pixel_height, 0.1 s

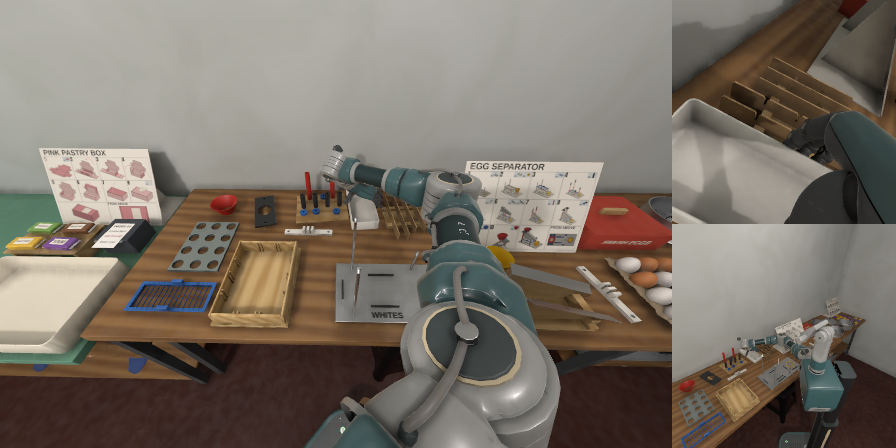R 94 526 641, -2 97 26, 100 0 9, 89, tips 16 -9 124, 21 95 126, 4 95 126, -13 95 122, -28 106 101. Base. Head -44 45. Camera 627, 0 71 70, 100 0 0

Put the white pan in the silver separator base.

R352199123500481500485t498525504i500484501m500491500r500496501l500499500 E501500
